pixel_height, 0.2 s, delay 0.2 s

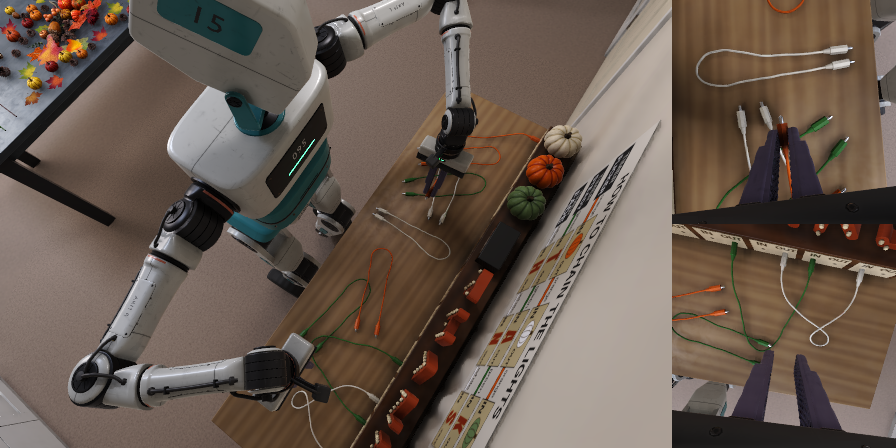R -151 892 -25, 5 100 -3, -54 0 -84, 26. L 178 1046 454, -13 97 -23, -86 1 51, 12. Base. Camera 1123, -8 94 32, 100 9 0

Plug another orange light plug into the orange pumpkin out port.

R302370232 L450164184501463501488 B500500500
